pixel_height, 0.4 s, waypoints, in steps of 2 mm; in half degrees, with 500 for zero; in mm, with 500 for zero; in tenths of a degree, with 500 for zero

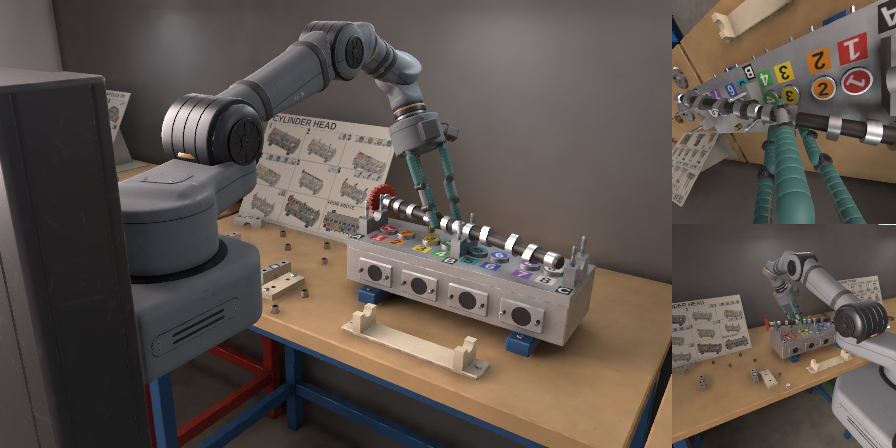R 204 382 1083, 28 88 -37, -92 36 17, 41. Base. Camera 1359, 0 34 94, 100 0 0

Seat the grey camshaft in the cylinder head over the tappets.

R440218488494500496479 B500500500
